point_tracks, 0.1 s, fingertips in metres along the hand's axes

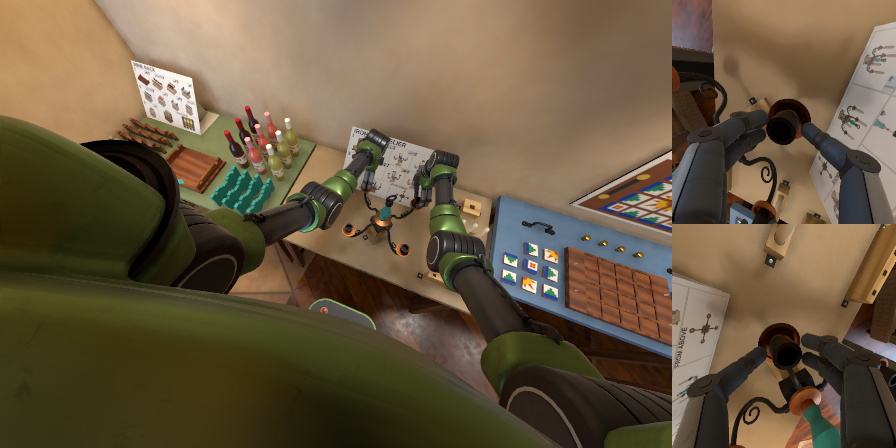R 349 -102 945, 4 67 74, 10 74 -67, 37, tips 0 -28 145, 12 27 147, -12 27 147. L 139 -180 981, -8 66 75, 25 -71 66, 38, tips 0 28 146, 12 -27 147, -12 -27 146. Base. Camera 1827, 0 -42 -91
0: (425.3, 175.3, 0.855)
1: (415.5, 194.4, 0.964)
2: (420.2, 203.4, 0.925)
3 thumb: (0.000, -0.028, 0.145)
4 index: (0.012, 0.027, 0.147)
5 middle: (-0.012, 0.027, 0.147)
10: (372.2, 157.8, 0.891)
11: (367.7, 178.1, 1.000)
12: (365.6, 185.9, 0.962)
13 thumb: (0.000, 0.028, 0.146)
14 index: (0.012, -0.027, 0.147)
15 middle: (-0.012, -0.027, 0.146)
base: (0.000, 0.000, 0.000)

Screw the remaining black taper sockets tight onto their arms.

0: (421.2, 176.9, 0.852)
1: (412.4, 195.6, 0.961)
2: (422.9, 202.6, 0.927)
5 middle: (-0.012, 0.028, 0.147)
10: (367.2, 157.9, 0.891)
11: (364.1, 178.2, 1.000)
12: (368.5, 186.0, 0.962)
